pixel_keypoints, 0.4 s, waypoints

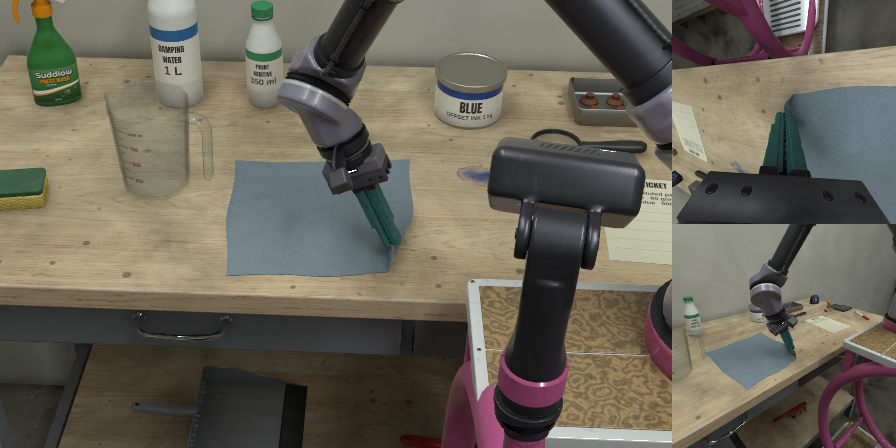R 75 17 1403, 40 77 49, -89 22 39, 1. Camera 1809, 1 -79 -61

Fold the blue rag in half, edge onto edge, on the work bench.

R489394511527503505516504505
